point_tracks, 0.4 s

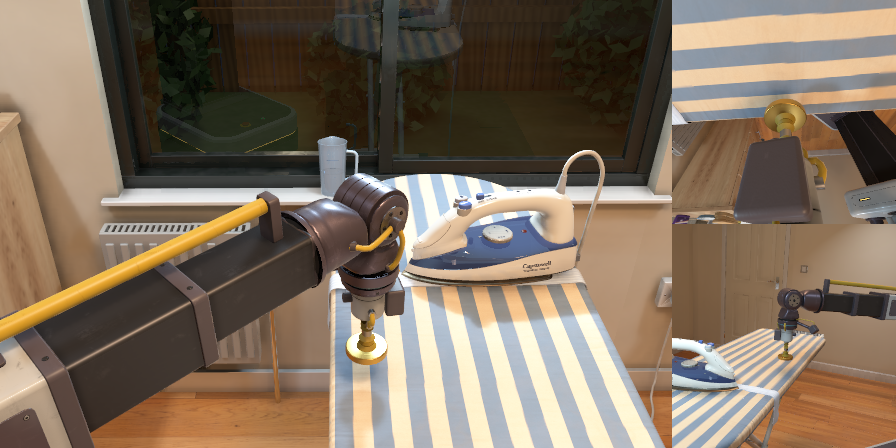R 38 149 854, 1 85 53, 17 52 -84, 0. Camera 1491, -1 -85 -53
0: (367.5, 264.7, 0.790)
1: (364.0, 339.0, 0.862)
2: (367.4, 349.8, 0.845)

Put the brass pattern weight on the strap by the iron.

0: (369.9, 214.8, 0.877)
1: (366.5, 286.0, 0.949)
2: (369.5, 294.9, 0.932)
